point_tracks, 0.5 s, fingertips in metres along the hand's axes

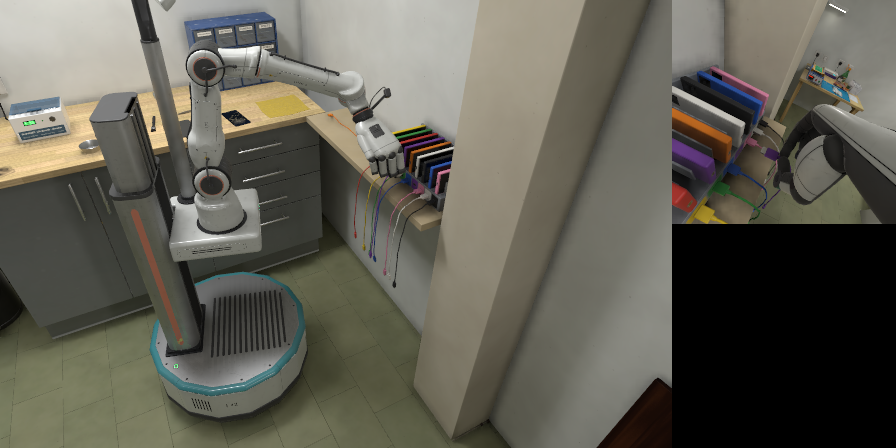R 175 -155 1403, 21 71 67, 45 54 -71, 0, tips 24 56 155, 27 75 157, 9 62 99, -14 58 88, -31 57 80. Base. Camera 1728, -1 -79 -61
0: (385.6, 142.2, 1.322)
1: (388.9, 172.5, 1.410)
2: (392.3, 175.4, 1.396)
3 thumb: (0.024, 0.056, 0.155)
4 index: (0.027, 0.075, 0.157)
5 middle: (0.009, 0.062, 0.099)
6 ring: (-0.014, 0.058, 0.088)
7 little: (-0.031, 0.057, 0.080)
base: (0.000, 0.000, 0.000)

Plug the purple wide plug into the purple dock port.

0: (392.5, 154.6, 1.358)
1: (395.5, 183.4, 1.446)
2: (399.0, 186.4, 1.431)
3 thumb: (0.025, 0.061, 0.153)
4 index: (0.028, 0.070, 0.155)
7 little: (-0.030, 0.057, 0.080)
